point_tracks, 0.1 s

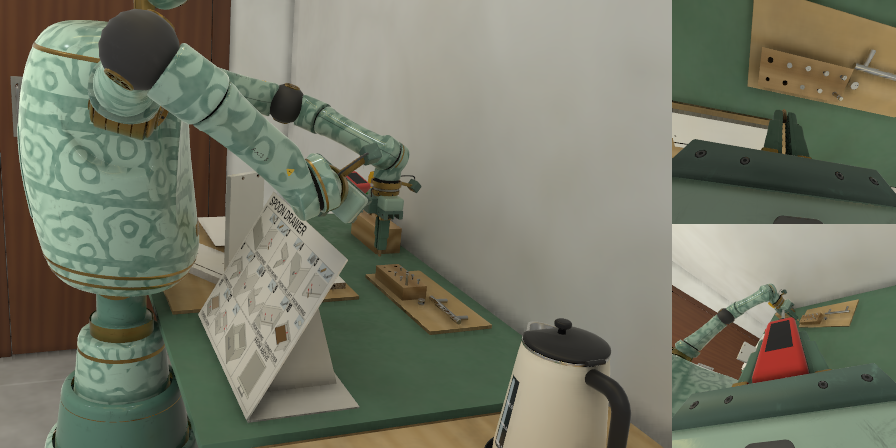R 21 -58 1229, 27 -4 96, 73 66 -18, 42. L 104 45 1751, -7 96 27, 35 28 -90, 6. Base. Camera 644, 7 -96 -28
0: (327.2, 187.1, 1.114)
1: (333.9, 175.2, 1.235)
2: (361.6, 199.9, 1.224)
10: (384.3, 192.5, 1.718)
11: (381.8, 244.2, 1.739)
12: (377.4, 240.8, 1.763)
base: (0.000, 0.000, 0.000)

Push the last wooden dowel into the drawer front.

0: (327.1, 186.7, 1.114)
1: (336.0, 176.7, 1.234)
2: (359.2, 197.4, 1.224)
10: (384.1, 192.7, 1.718)
11: (381.1, 244.0, 1.742)
12: (377.7, 241.4, 1.760)
base: (-0.001, 0.003, 0.013)
